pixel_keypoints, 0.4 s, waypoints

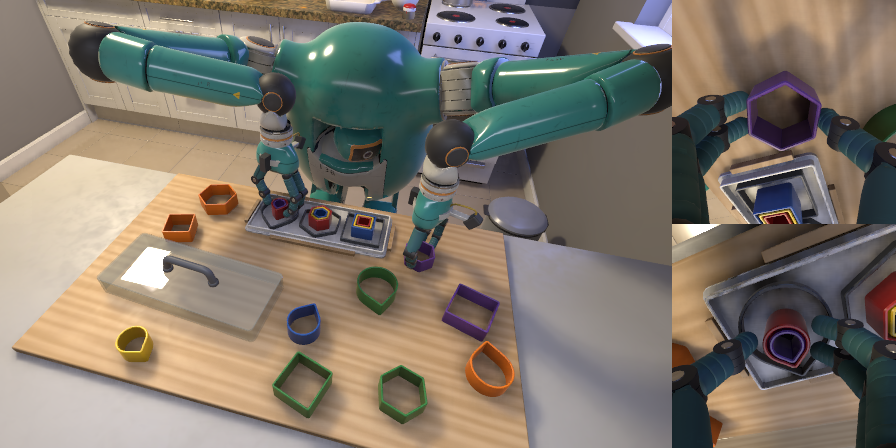R -122 -44 798, -7 77 64, 87 36 -34, 42, tips 0 -30 145, 12 29 147, -12 29 146. L 161 51 717, -3 72 69, -58 55 -60, 51, tips 0 34 145, 12 -34 147, -12 -34 147. Base. Camera 1424, 4 -73 -68

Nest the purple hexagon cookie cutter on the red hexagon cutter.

R441392499430459500455475498t500500500i500500500m500500500 L596454485576541492588516480t500496499i500502500m500502500 B500500500
